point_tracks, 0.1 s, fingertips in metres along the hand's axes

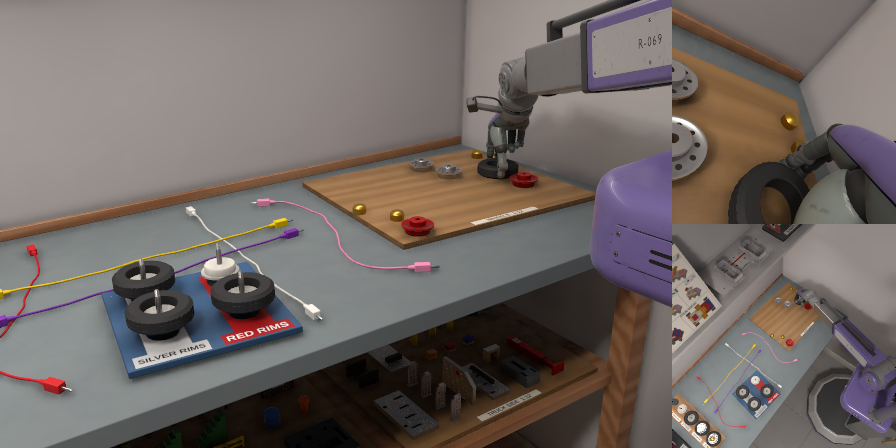R 334 -121 1398, 3 93 37, 6 -37 93, 76, tips 15 2 122, 24 94 122, 6 93 123, -9 31 77, -18 32 69. Base. Camera 447, -3 -93 -37
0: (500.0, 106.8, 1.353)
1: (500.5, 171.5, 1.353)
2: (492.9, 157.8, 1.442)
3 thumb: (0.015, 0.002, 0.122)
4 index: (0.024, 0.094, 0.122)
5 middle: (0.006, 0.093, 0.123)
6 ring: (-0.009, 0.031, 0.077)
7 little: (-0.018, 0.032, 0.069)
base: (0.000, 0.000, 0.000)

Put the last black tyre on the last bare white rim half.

0: (500.0, 106.8, 1.353)
1: (499.8, 170.2, 1.361)
2: (493.6, 158.9, 1.434)
3 thumb: (0.017, 0.041, 0.116)
4 index: (0.022, 0.074, 0.123)
5 middle: (0.006, 0.073, 0.121)
6 ring: (-0.009, 0.030, 0.074)
7 little: (-0.016, 0.031, 0.065)
